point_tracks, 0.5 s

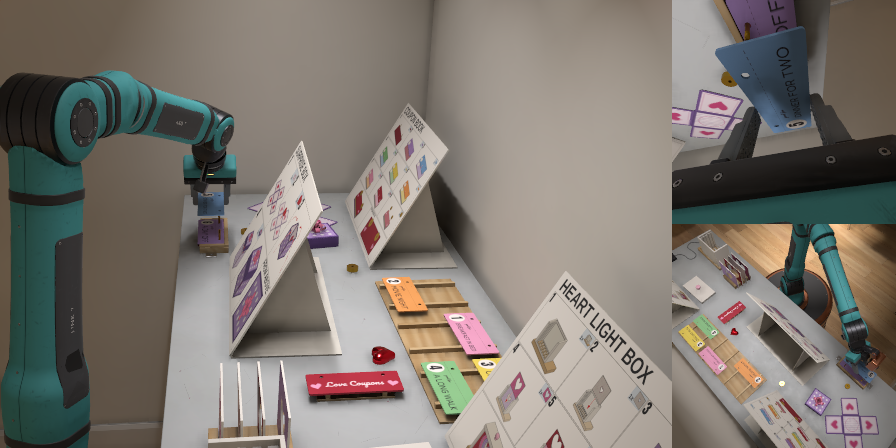R -280 -57 1877, -10 63 77, -99 2 -14, 57. Base. Camera 727, 3 -93 -36
0: (208.9, 160.9, 1.784)
1: (227.2, 197.3, 1.883)
2: (192.5, 197.8, 1.872)
base: (0.000, 0.000, 0.000)

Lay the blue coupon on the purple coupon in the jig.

0: (209.2, 177.4, 1.797)
1: (224.7, 212.8, 1.895)
2: (195.6, 213.3, 1.886)
